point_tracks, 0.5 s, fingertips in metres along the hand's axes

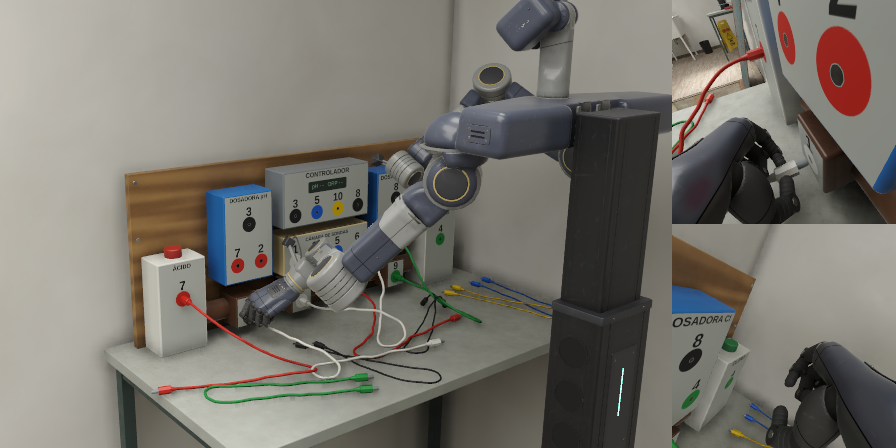R 240 -64 2066, 13 67 73, 59 -64 48, 13, tips 17 27 106, 17 67 107, 6 43 74, -10 40 66, -21 39 59. L -190 236 1923, -31 78 55, 80 -10 59, 3, tips 19 -33 106, 18 -58 109, 7 -46 62, -10 -44 55, -22 -42 50. Base. Camera 769, 1 -97 -26
0: (426.7, 163.7, 1.978)
1: (425.6, 201.8, 2.058)
2: (432.5, 193.7, 2.074)
3 thumb: (0.017, 0.027, 0.106)
4 index: (0.017, 0.067, 0.107)
5 middle: (0.006, 0.043, 0.074)
6 ring: (-0.010, 0.040, 0.066)
7 little: (-0.021, 0.039, 0.059)
10: (268.3, 285.2, 1.858)
11: (258.9, 321.6, 1.930)
12: (250.5, 323.2, 1.917)
13 thumb: (0.019, -0.033, 0.106)
14 index: (0.018, -0.058, 0.109)
15 middle: (0.007, -0.046, 0.062)
16 ring: (-0.010, -0.044, 0.055)
17 little: (-0.022, -0.042, 0.050)
base: (0.000, 0.000, 0.000)

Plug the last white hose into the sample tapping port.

0: (426.8, 163.6, 1.978)
1: (425.7, 201.8, 2.058)
2: (432.7, 193.6, 2.074)
5 middle: (0.006, 0.044, 0.075)
10: (265.8, 283.7, 1.866)
11: (256.0, 320.0, 1.937)
12: (248.7, 321.4, 1.925)
13 thumb: (0.020, -0.048, 0.098)
14 index: (0.022, -0.042, 0.099)
17 little: (-0.021, -0.042, 0.050)
